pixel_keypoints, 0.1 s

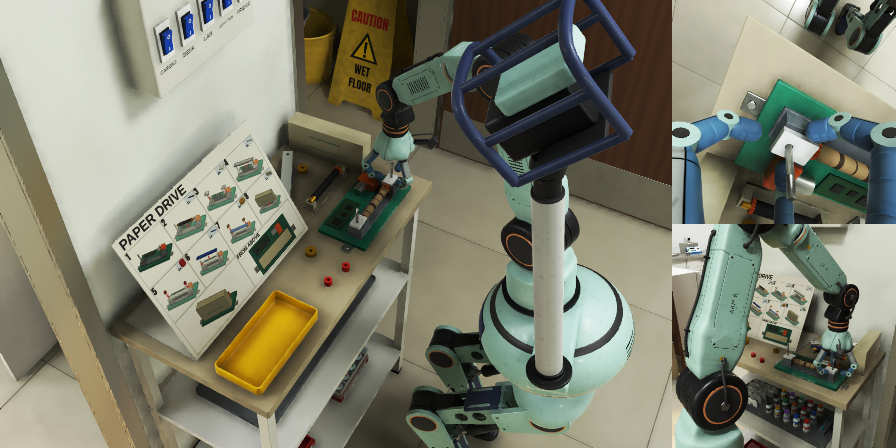R 136 -111 1806, 1 69 72, -51 62 -59, 43, tips 0 -30 132, 26 15 132, -26 15 132. Base. Camera 1272, 0 -69 -72

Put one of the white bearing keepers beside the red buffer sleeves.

R557374500559422497550439503t500513500i490494500m510494500
